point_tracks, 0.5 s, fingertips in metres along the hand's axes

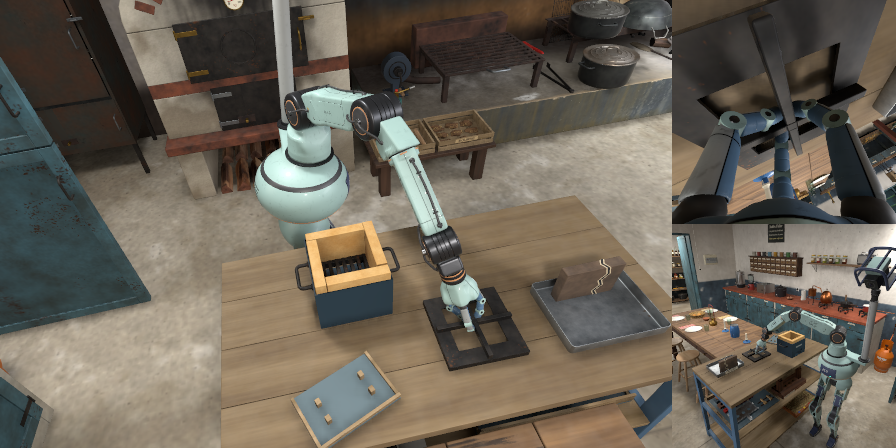R 349 250 1113, 41 80 44, 71 2 -70, 14, tips 0 -9 144, 15 6 147, -18 6 147. Base. Camera 1006, -8 -72 -69
0: (456.6, 285.3, 1.060)
1: (463.8, 318.2, 1.124)
2: (475.8, 320.5, 1.101)
3 thumb: (0.000, -0.009, 0.144)
4 index: (0.015, 0.006, 0.147)
5 middle: (-0.018, 0.006, 0.147)
base: (0.000, 0.000, 0.000)

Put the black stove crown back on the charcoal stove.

0: (460.5, 266.9, 1.013)
1: (466.7, 302.1, 1.080)
2: (481.8, 304.6, 1.051)
3 thumb: (0.000, 0.012, 0.130)
4 index: (-0.019, -0.011, 0.119)
5 middle: (0.017, -0.010, 0.121)
